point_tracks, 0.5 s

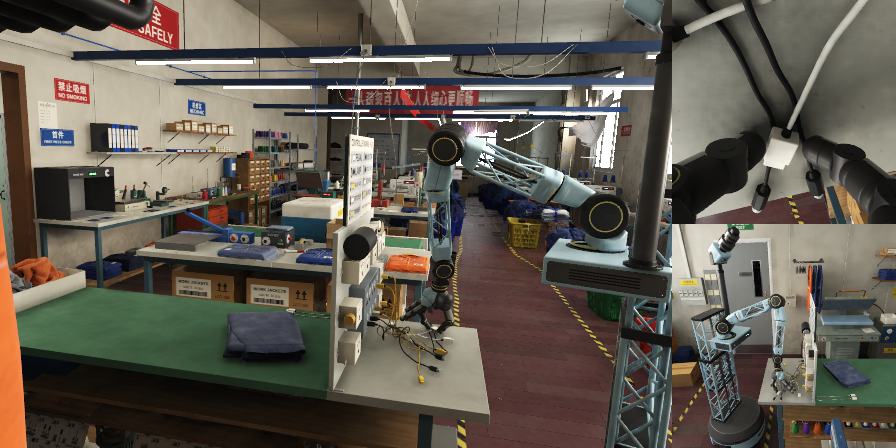R 384 400 1875, -1 90 44, -86 -23 45, 27, tips 0 -26 176, 30 122 160, 0 24 178, -30 125 157. Base. Camera 702, 3 -99 -15
0: (436.4, 299.8, 1.822)
1: (439.0, 327.1, 1.865)
2: (427.5, 323.2, 1.886)
3: (0.000, -0.026, 0.176)
4: (0.030, 0.122, 0.160)
5: (0.000, 0.024, 0.178)
6: (-0.030, 0.125, 0.157)
base: (0.000, 0.000, 0.000)

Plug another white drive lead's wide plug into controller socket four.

0: (436.6, 301.5, 1.823)
1: (438.1, 328.4, 1.868)
2: (428.6, 325.1, 1.885)
3: (0.000, -0.023, 0.176)
4: (0.030, 0.125, 0.156)
5: (0.000, 0.019, 0.178)
6: (-0.030, 0.126, 0.157)
